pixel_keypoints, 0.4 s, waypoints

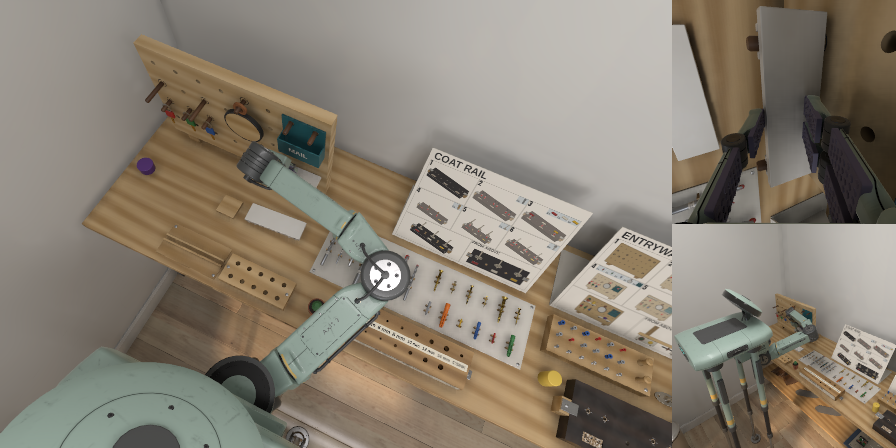R -139 -133 1095, 12 0 99, 40 -92 -5, 36. Base. Camera 1100, 7 -40 -92

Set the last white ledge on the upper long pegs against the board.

R435420486443443488451415488
